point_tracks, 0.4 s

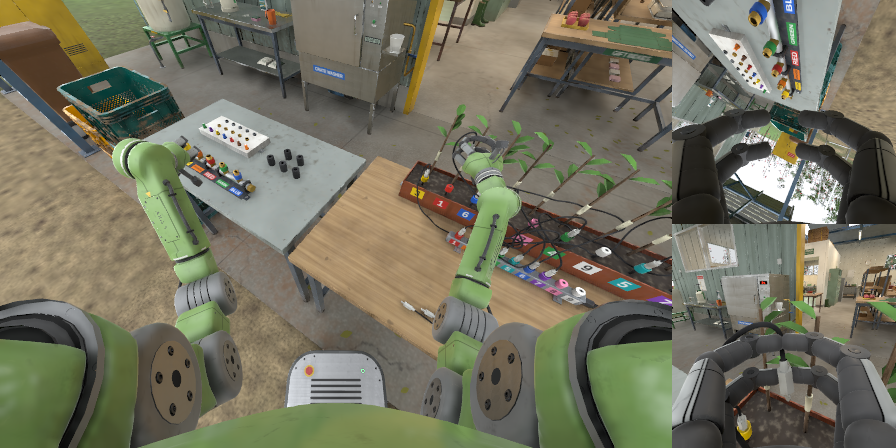R 421 -253 689, 10 -82 57, 100 8 -6, 0, tips 18 -7 131, 18 5 131, -18 12 129, -18 -10 127. L -467 -191 671, -35 -27 90, -66 75 -3, 24, tips 19 20 131, 18 -20 131, -18 -20 131, -18 20 130. Base. Head 0 55. Camera 1521, 0 -57 -82
0: (482.8, 167.1, 0.621)
1: (468.5, 140.6, 0.690)
2: (475.2, 141.0, 0.689)
3: (0.018, -0.007, 0.131)
4: (0.018, 0.005, 0.131)
5: (-0.018, 0.012, 0.129)
6: (-0.018, -0.010, 0.127)
10: (166.4, 159.8, 0.564)
11: (174.1, 164.6, 0.670)
12: (184.2, 153.6, 0.672)
13: (0.019, 0.020, 0.131)
14: (0.018, -0.020, 0.131)
15: (-0.018, -0.020, 0.131)
16: (-0.018, 0.020, 0.130)
base: (0.000, 0.000, 0.000)
head: (0.001, 0.958)

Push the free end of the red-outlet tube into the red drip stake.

0: (472.1, 184.8, 0.674)
1: (459.9, 158.6, 0.743)
2: (466.1, 159.0, 0.742)
3: (0.019, 0.019, 0.107)
4: (0.018, -0.031, 0.092)
5: (-0.018, -0.023, 0.097)
6: (-0.018, 0.023, 0.098)
10: (166.3, 159.8, 0.563)
11: (174.1, 164.6, 0.670)
12: (184.1, 153.5, 0.672)
13: (0.018, 0.020, 0.130)
14: (0.018, -0.021, 0.131)
